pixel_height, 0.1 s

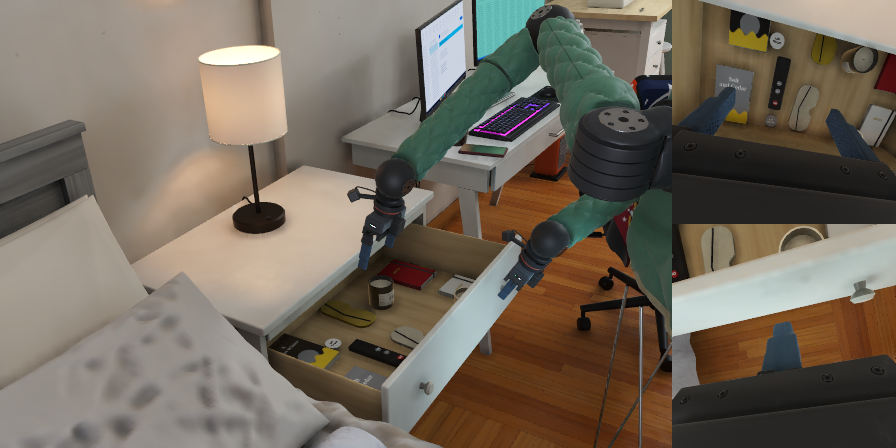R 368 973 1500, -41 87 28, 56 0 83, 0. L 48 806 1447, -22 97 14, 56 0 83, 110. Camera 1111, -3 45 89, 100 6 0

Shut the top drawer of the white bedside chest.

R501292138 L376252304
